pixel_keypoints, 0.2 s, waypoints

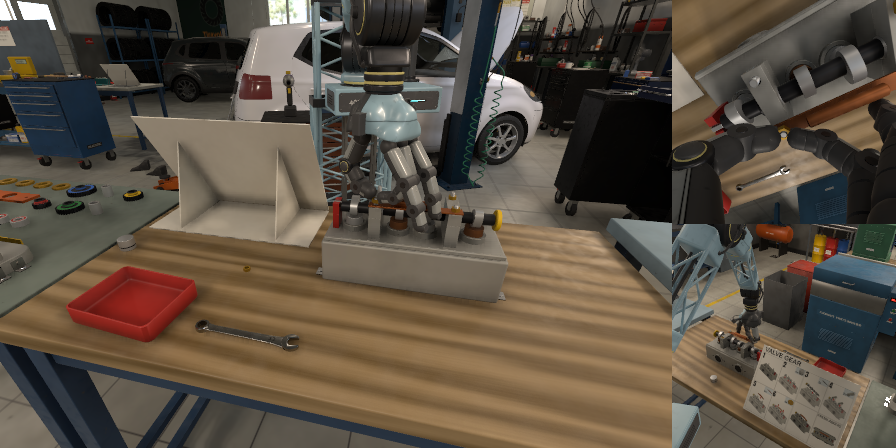R 72 -45 576, 0 89 46, 74 31 -60, 6, tips 0 -16 158, 30 97 175, 0 13 160, -30 104 172. Base. Camera 394, 0 -88 -47

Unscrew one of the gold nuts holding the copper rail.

R543359501534459498543464504t500504498i500498501m500492496r500496502 B500500500
